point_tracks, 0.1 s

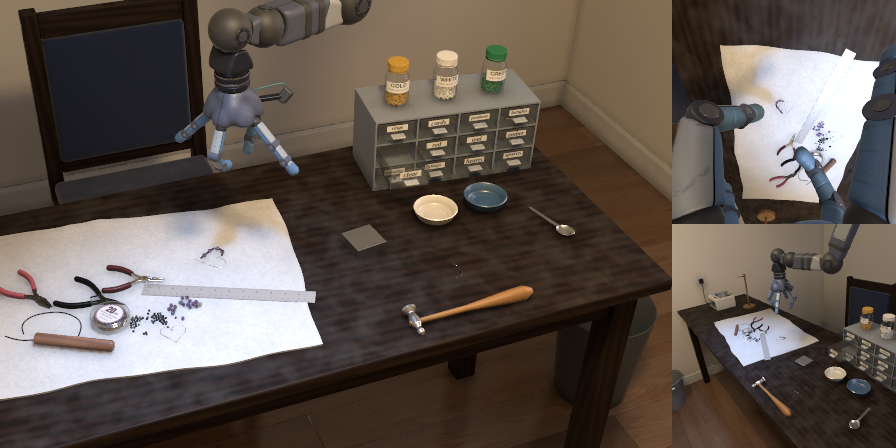R -177 -113 1810, -2 80 59, -44 53 -73, 54, tips 0 -41 143, 115 0 129, 0 29 133, -115 0 129. Base. Camera 1202, 2 -80 -60
0: (232.2, 99.8, 1.739)
1: (245.3, 149.3, 1.837)
2: (224.2, 169.3, 1.783)
3: (0.000, -0.041, 0.143)
4: (0.115, 0.000, 0.129)
5: (0.000, 0.029, 0.133)
6: (-0.115, 0.000, 0.129)
base: (0.000, 0.000, 0.000)

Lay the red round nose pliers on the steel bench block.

0: (232.4, 99.8, 1.739)
1: (242.9, 151.7, 1.830)
2: (227.1, 166.8, 1.790)
3: (0.000, -0.031, 0.133)
5: (0.000, 0.018, 0.133)
